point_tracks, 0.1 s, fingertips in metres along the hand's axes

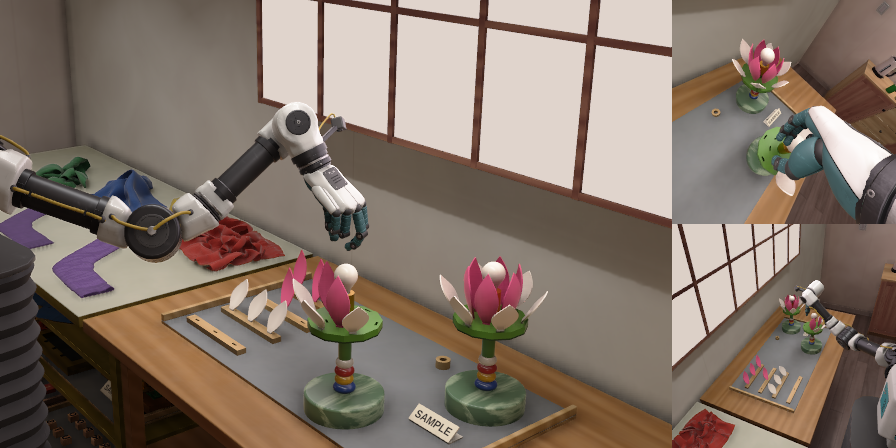R 13 25 1727, -3 87 50, 78 33 -53, 23, tips 15 28 124, 23 65 125, 7 66 125, -10 40 66, -21 39 60. Base. Camera 915, 1 -94 -33
0: (344.8, 177.5, 1.667)
1: (333.0, 233.0, 1.739)
2: (351.8, 241.2, 1.716)
3 thumb: (0.015, 0.028, 0.124)
4 index: (0.023, 0.065, 0.125)
5 middle: (0.007, 0.066, 0.125)
6 ring: (-0.010, 0.040, 0.066)
7 little: (-0.021, 0.039, 0.060)
base: (0.000, 0.000, 0.000)

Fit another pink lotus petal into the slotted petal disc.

0: (337.7, 176.7, 1.732)
1: (324.0, 233.2, 1.793)
2: (344.6, 239.1, 1.776)
